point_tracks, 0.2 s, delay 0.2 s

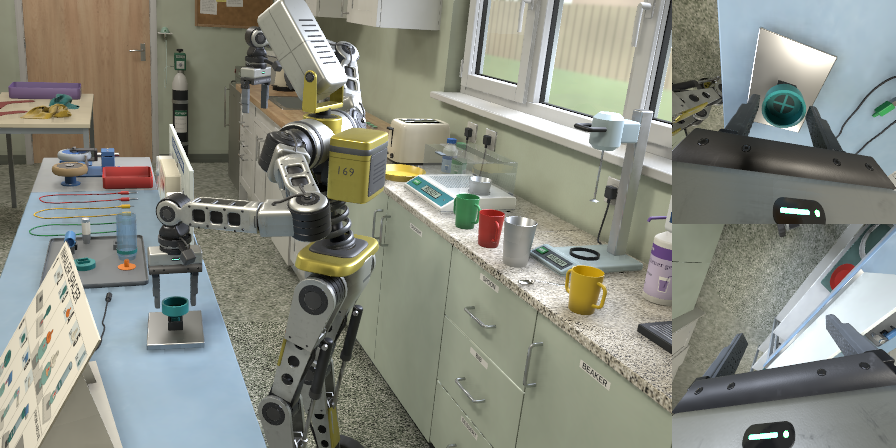R -250 -362 2177, -6 95 31, -37 27 -89, 110. L -351 167 1538, -6 95 31, -95 4 -30, 65. Base. Camera 1595, 6 -95 -31
0: (255.2, 66.3, 2.139)
1: (263.9, 103.4, 2.234)
2: (244.0, 108.4, 2.119)
10: (173.9, 248.2, 1.500)
11: (154.3, 301.0, 1.525)
12: (194.2, 298.3, 1.551)
base: (0.000, 0.000, 0.000)

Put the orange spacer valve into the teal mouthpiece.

10: (174.0, 247.3, 1.500)
11: (152.2, 300.3, 1.523)
12: (196.2, 297.4, 1.551)
